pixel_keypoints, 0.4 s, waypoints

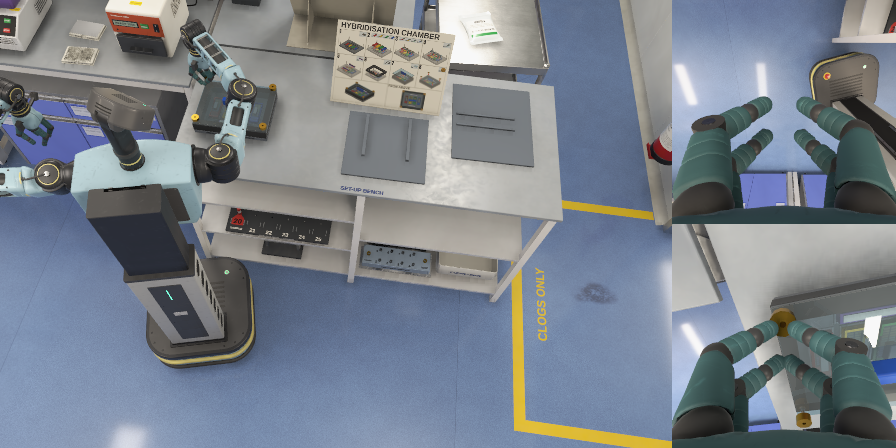R -483 -536 2068, -3 48 88, 95 29 -13, 8, tips 19 -13 130, 19 11 130, -19 6 128, -19 -6 128. L -970 -284 1839, -2 48 87, 99 13 -5, 21, tips 19 19 131, 19 -19 131, -19 -19 131, -19 18 131. Base. Camera 1660, 3 -48 -88

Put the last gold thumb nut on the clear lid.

R363245498367280498372282499t500508497i500487494m500492496r500508496 L189334500214371500199369500t500500500i500500501m500500500r500500500 B500500500
